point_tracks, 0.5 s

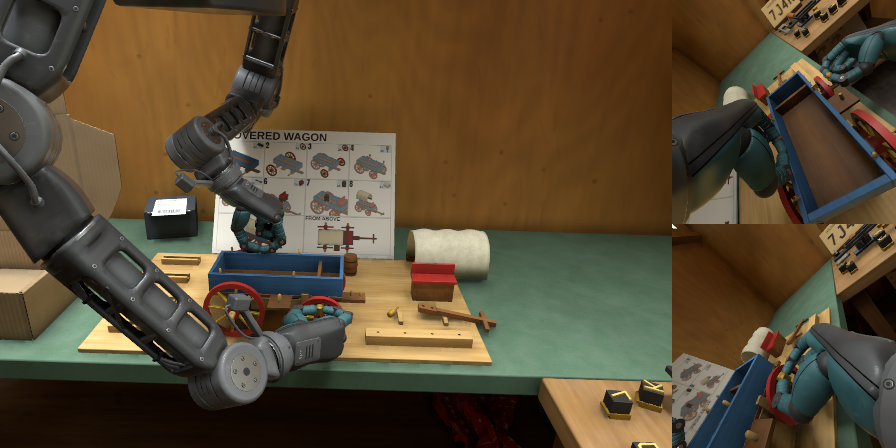R -25 136 771, 0 -21 98, 100 8 2, 1, tips 18 35 106, 19 56 108, 7 45 63, -10 43 56. L -133 54 870, -3 90 44, -100 -3 1, 0, tips 17 -39 106, 19 -51 107, 7 -46 61, -10 -44 54. Base. Camera 1308, 3 -93 -37
0: (316.8, 342.2, 0.653)
1: (313.1, 307.9, 0.770)
2: (326.1, 308.8, 0.771)
3: (0.018, 0.035, 0.106)
4: (0.019, 0.056, 0.108)
5: (0.007, 0.045, 0.063)
6: (-0.010, 0.043, 0.056)
10: (258.1, 191.1, 0.818)
11: (255.3, 252.8, 0.871)
12: (266.5, 253.2, 0.870)
13: (0.017, -0.039, 0.106)
14: (0.019, -0.051, 0.107)
15: (0.007, -0.046, 0.061)
16: (-0.010, -0.044, 0.054)
base: (0.000, 0.000, 0.000)

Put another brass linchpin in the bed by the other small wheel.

0: (316.7, 347.1, 0.656)
1: (313.3, 312.2, 0.774)
2: (325.8, 313.1, 0.774)
3: (0.019, 0.041, 0.103)
4: (0.020, 0.051, 0.105)
5: (0.007, 0.045, 0.064)
6: (-0.010, 0.043, 0.057)
10: (258.1, 191.7, 0.818)
11: (255.2, 253.2, 0.871)
12: (266.5, 253.6, 0.871)
13: (0.017, -0.040, 0.105)
14: (0.020, -0.050, 0.107)
15: (0.007, -0.044, 0.067)
16: (-0.010, -0.042, 0.060)
